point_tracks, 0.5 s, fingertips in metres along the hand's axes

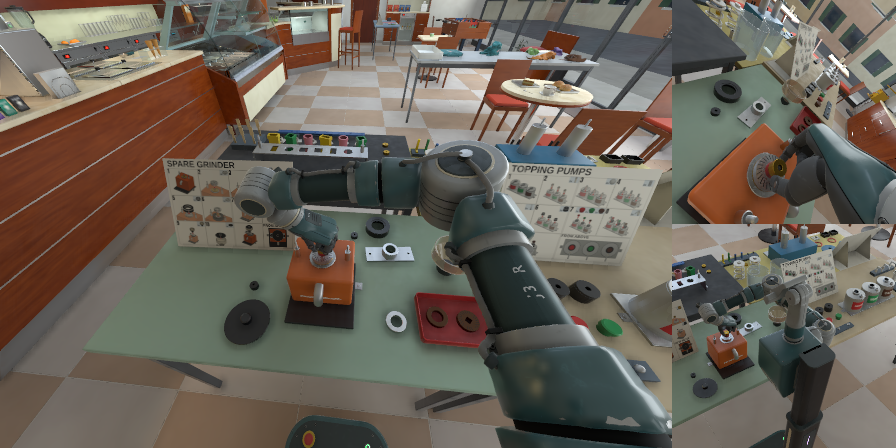R -35 60 564, 0 69 72, 100 -7 6, 10, tips 17 29 124, 16 64 125, 7 45 63, -10 43 56, -22 41 51. Base. Head 6 46. Camera 635, 0 -69 -72
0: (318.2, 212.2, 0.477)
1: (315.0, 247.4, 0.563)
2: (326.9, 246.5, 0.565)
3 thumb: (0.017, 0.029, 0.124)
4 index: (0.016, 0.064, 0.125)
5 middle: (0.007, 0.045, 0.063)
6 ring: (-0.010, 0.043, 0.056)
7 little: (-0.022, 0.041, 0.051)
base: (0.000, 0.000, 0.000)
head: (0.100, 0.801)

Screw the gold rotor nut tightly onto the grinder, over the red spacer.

0: (318.6, 212.9, 0.479)
1: (316.0, 252.3, 0.555)
2: (326.2, 242.9, 0.575)
3 thumb: (0.016, 0.022, 0.124)
4 index: (0.016, 0.072, 0.126)
5 middle: (0.007, 0.044, 0.066)
6 ring: (-0.010, 0.042, 0.058)
7 little: (-0.021, 0.041, 0.052)
